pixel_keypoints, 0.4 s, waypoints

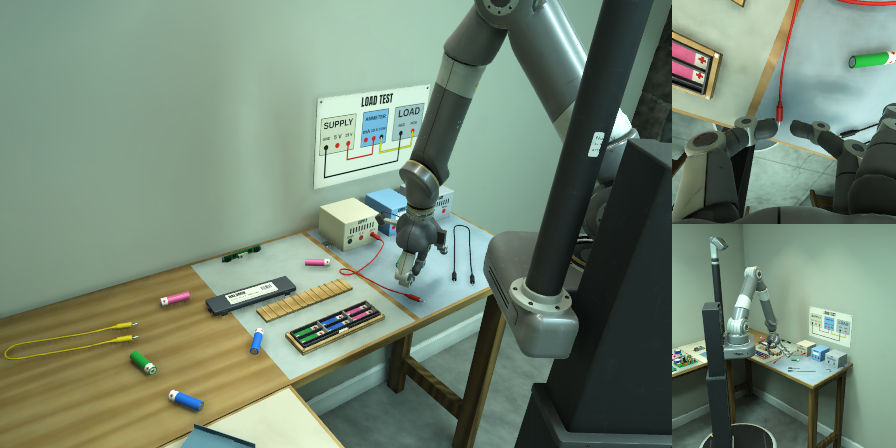R 183 126 1259, -1 84 55, 51 -47 72, 14, tips 0 -20 158, 30 125 157, 0 18 160, -30 125 157. Base. Camera 753, 6 -88 -47

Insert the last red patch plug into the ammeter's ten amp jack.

R579546519571612518577599518t500500500i500499501m500499500r500500500 B500500500
